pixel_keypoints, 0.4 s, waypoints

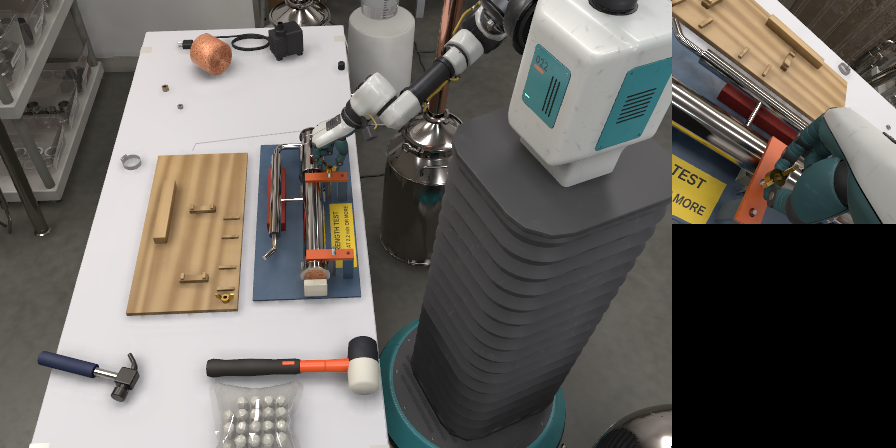R -17 -139 1457, 1 66 75, -100 4 -2, 5, tips 17 32 124, 16 60 125, 7 45 63, -10 43 56, -22 42 51. Base. Camera 1870, 0 -66 -76

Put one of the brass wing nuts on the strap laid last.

R491361507495417507488418507t501511497i501491497m500499500r500499500l501499501 B500500500
